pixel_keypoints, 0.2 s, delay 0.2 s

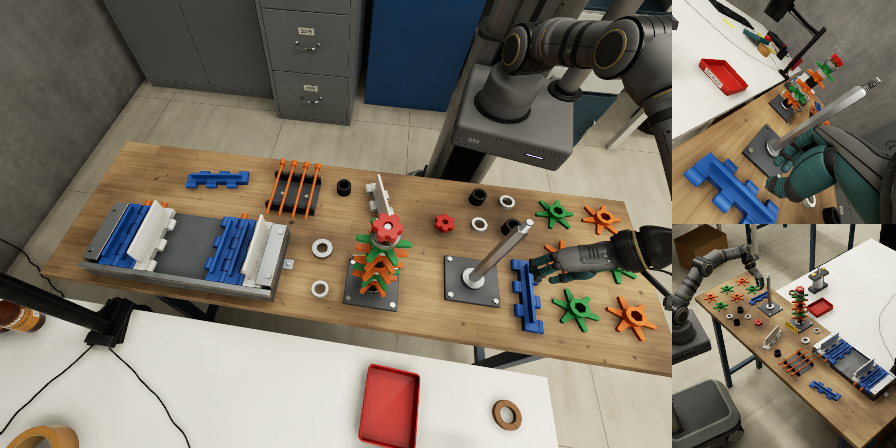R 383 98 588, -7 49 87, -98 -22 4, 15, tips 13 25 104, 18 51 105, 4 53 105. Base. Camera 652, 0 -51 -86

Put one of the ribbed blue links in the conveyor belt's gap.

R755548516713590513698584512t499501500i500501500m500500500 B500500500
